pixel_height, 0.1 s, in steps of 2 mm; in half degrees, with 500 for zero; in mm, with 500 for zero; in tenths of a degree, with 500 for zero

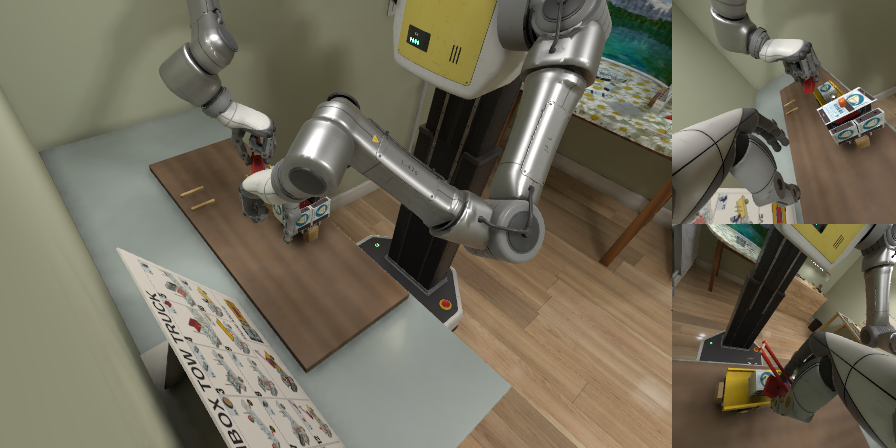R -137 528 727, 3 100 0, 99 -3 11, 13, tips 15 29 134, 18 67 135, 7 49 68, -12 47 60. L -76 499 494, 0 100 1, 77 1 -64, 60, tips 12 -13 134, 25 -89 136, 7 -89 136, -11 -43 71. Base. Camera 1535, 5 70 71, 100 -7 0

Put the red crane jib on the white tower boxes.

R263155504501472500488t502521494i503481493m500499500r500499500 L273223518500500500499t500500500i500499500m500500500r500500499
